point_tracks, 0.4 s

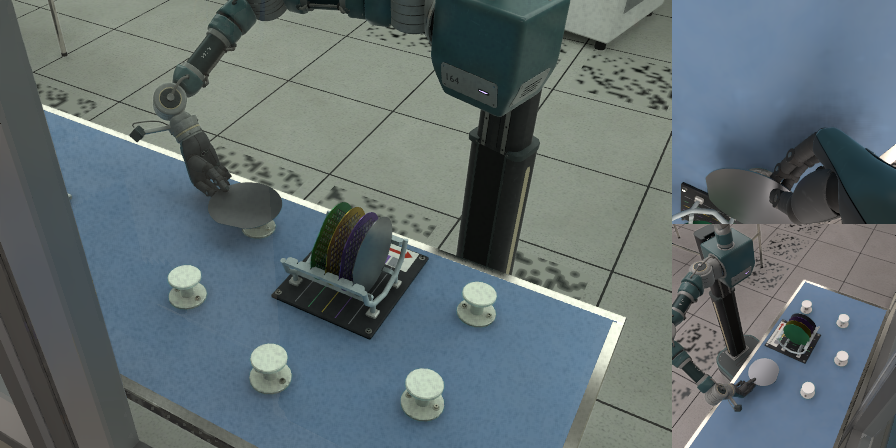R -234 -70 1538, 71 55 -44, -10 70 71, 0, tips 15 38 125, 24 53 126, 7 52 126, -10 40 66, -21 39 59. Base. Camera 981, 0 -77 -64
0: (186.9, 159.7, 1.591)
1: (222.6, 185.8, 1.531)
2: (222.6, 192.8, 1.545)
3: (0.015, 0.038, 0.125)
4: (0.024, 0.053, 0.126)
5: (0.007, 0.052, 0.126)
6: (-0.010, 0.040, 0.066)
7: (-0.021, 0.039, 0.059)
base: (0.000, 0.000, 0.000)

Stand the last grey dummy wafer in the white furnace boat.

0: (185.4, 148.0, 1.564)
1: (222.1, 175.3, 1.507)
2: (221.9, 182.3, 1.522)
3: (0.017, 0.055, 0.118)
4: (0.022, 0.046, 0.122)
5: (0.005, 0.045, 0.121)
6: (-0.010, 0.040, 0.063)
7: (-0.020, 0.039, 0.056)
